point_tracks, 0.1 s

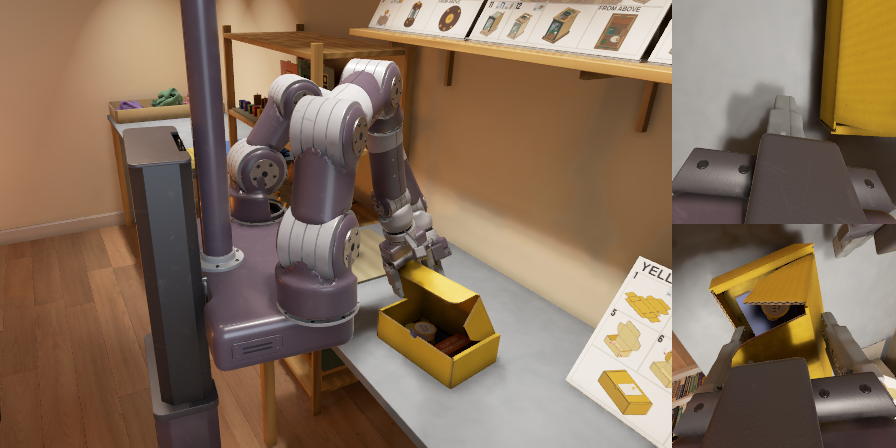R 174 125 1198, 29 80 53, 82 -49 30, 79. L 266 163 1342, 35 94 5, -86 34 -39, 0. Base. Camera 756, 2 -92 -40
0: (400.8, 236.9, 1.135)
1: (395.3, 290.6, 1.183)
2: (429.4, 267.6, 1.213)
10: (424.8, 243.2, 1.336)
11: (437.9, 289.4, 1.338)
12: (444.1, 286.4, 1.346)
base: (0.000, 0.000, 0.000)

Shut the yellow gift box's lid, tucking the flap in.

0: (400.9, 237.3, 1.134)
1: (395.8, 290.7, 1.183)
2: (428.9, 268.5, 1.212)
10: (424.9, 243.2, 1.336)
11: (437.9, 289.5, 1.338)
12: (444.3, 286.4, 1.346)
